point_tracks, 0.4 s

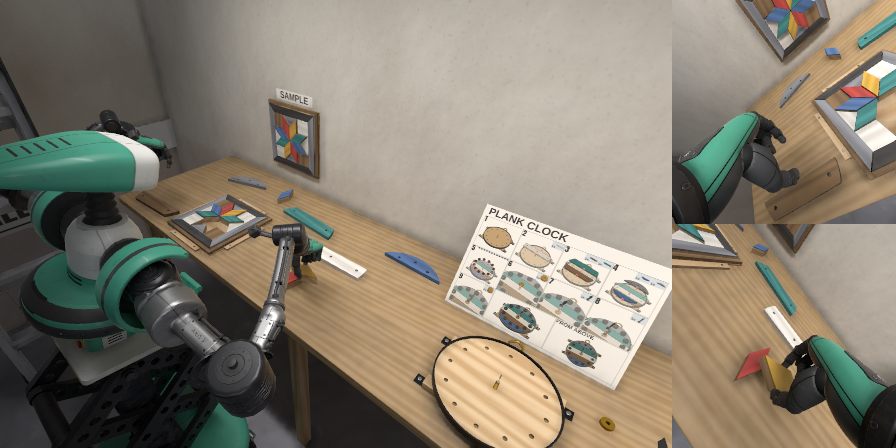R -95 128 1000, -2 83 56, 29 -53 80, 21, tips 15 22 125, 15 71 125, 7 45 63, -10 42 56, -22 41 51. L -647 -208 1295, -2 82 57, -64 43 -63, 28, tips 15 -17 124, 15 -77 126, 6 -43 74, -10 -40 66, -22 -39 59. Base. Camera 764, 2 -82 -57
0: (300.0, 233.8, 0.933)
1: (298.8, 272.7, 0.984)
2: (304.0, 263.7, 1.016)
3: (0.015, 0.022, 0.125)
4: (0.015, 0.071, 0.125)
5: (0.007, 0.045, 0.063)
6: (-0.010, 0.042, 0.056)
7: (-0.022, 0.041, 0.051)
10: (150.1, 135.1, 1.226)
11: (153.1, 168.7, 1.280)
12: (165.7, 164.3, 1.310)
13: (0.015, -0.017, 0.124)
14: (0.015, -0.077, 0.126)
15: (0.006, -0.043, 0.074)
16: (-0.010, -0.040, 0.066)
17: (-0.022, -0.039, 0.059)
base: (0.000, 0.000, 0.000)

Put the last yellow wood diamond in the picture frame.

0: (269.0, 215.1, 0.992)
1: (271.7, 251.2, 1.049)
2: (273.0, 245.9, 1.070)
3: (0.017, 0.035, 0.123)
4: (0.016, 0.059, 0.123)
6: (-0.011, 0.042, 0.056)
7: (-0.022, 0.041, 0.050)
10: (150.2, 135.2, 1.226)
11: (153.1, 168.7, 1.280)
12: (165.8, 164.4, 1.311)
16: (-0.010, -0.041, 0.066)
17: (-0.021, -0.039, 0.060)
